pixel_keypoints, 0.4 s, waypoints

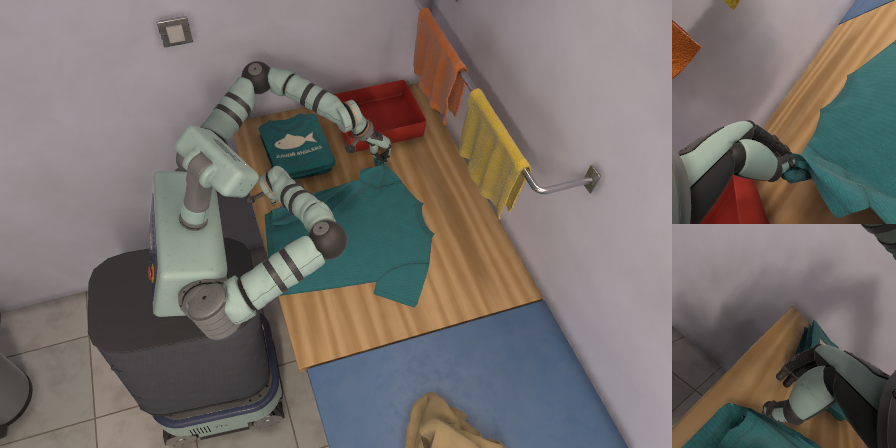R -192 -83 1784, 1 58 82, -22 -80 56, 30, tips 12 18 105, 18 61 106, 3 61 105. L 131 -195 1795, 0 57 82, -100 7 -5, 0, tips 18 -44 101, 18 -51 107, 4 -35 99. Base. Camera 2265, 0 -57 -82

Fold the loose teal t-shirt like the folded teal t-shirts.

R432425505439476502434449508t500487500i500513500m500513500 L544361500t501471477i497532482m500502498 B500500500
